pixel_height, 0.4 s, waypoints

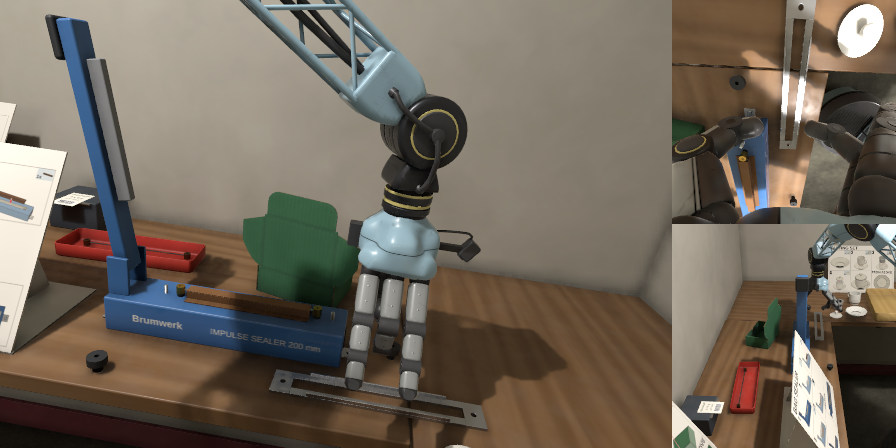R 103 333 503, -1 100 0, -11 -1 -99, 51, tips 0 -38 160, 30 122 159, 0 36 162, -30 123 159. Camera 437, 4 34 94, 99 -12 0

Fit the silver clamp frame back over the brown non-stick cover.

R412363072500500499501t500500500i500503497m500500500r500503498
